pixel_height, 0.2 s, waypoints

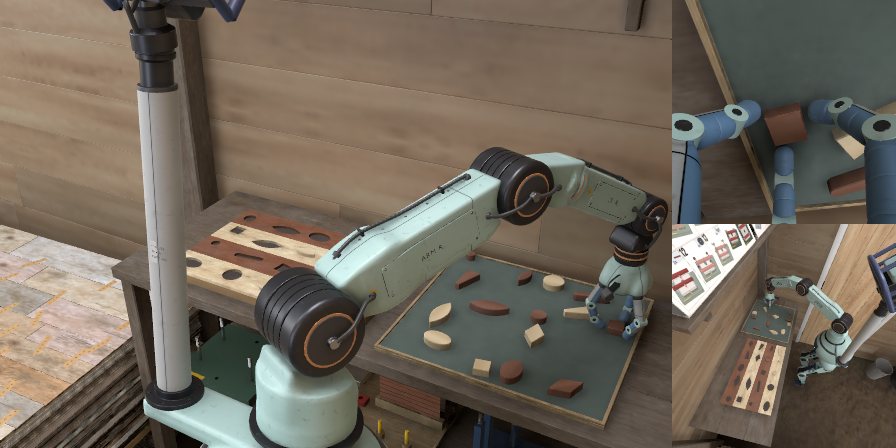R 528 874 1172, 0 100 0, -31 0 95, 45, tips 0 -30 147, 26 15 146, -27 15 147. Base. Camera 904, -1 48 88, 100 3 0

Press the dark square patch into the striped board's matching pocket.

R617324029500500500501t500500500i500500500m500500500
